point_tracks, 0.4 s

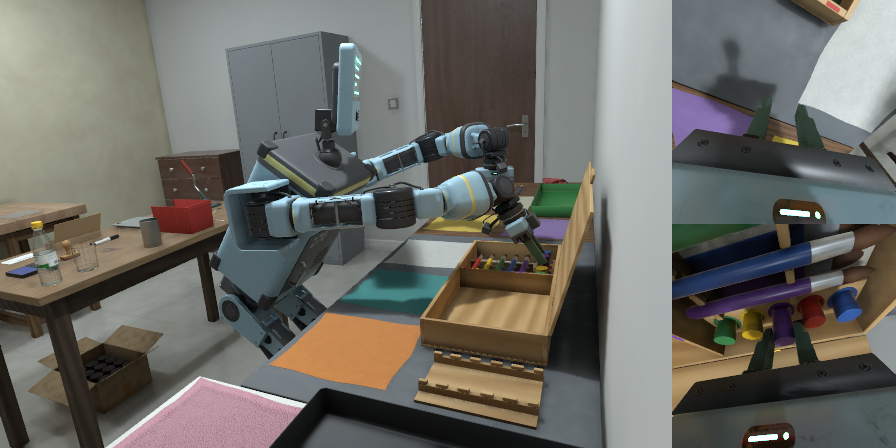R 536 87 1198, 55 83 -5, 46 -26 85, 27. L 503 -58 1458, 10 96 26, -95 2 30, 33. Base. Camera 495, -9 -96 -25
0: (514.5, 218.3, 1.203)
1: (540.2, 259.6, 1.177)
2: (541.6, 253.7, 1.218)
10: (493.2, 167.0, 1.427)
11: (485.0, 204.9, 1.466)
12: (502.9, 204.3, 1.450)
base: (0.000, 0.000, 0.000)

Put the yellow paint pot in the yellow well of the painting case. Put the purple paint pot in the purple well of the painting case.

0: (514.4, 219.9, 1.205)
1: (540.1, 260.8, 1.181)
2: (541.4, 255.5, 1.218)
